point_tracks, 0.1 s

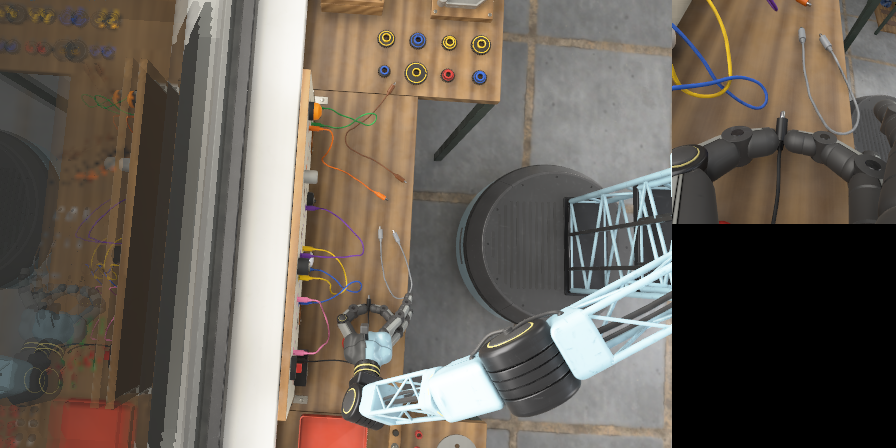R 85 208 1418, 8 -67 74, 99 0 -10, 4, tips 0 -17 158, 30 97 175, 0 10 161, -30 98 175. Base. Camera 1467, 1 -9 -100
0: (367.2, 345.2, 1.329)
1: (364.1, 305.5, 1.419)
2: (373.6, 305.7, 1.417)
3: (0.000, -0.017, 0.158)
4: (0.030, 0.097, 0.175)
5: (0.000, 0.010, 0.161)
6: (-0.030, 0.098, 0.175)
base: (0.000, 0.000, 0.000)

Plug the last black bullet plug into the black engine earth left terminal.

0: (372.9, 348.3, 1.319)
1: (365.8, 308.4, 1.409)
2: (373.7, 307.6, 1.407)
3: (0.000, -0.008, 0.153)
4: (0.030, 0.094, 0.177)
5: (0.000, -0.005, 0.152)
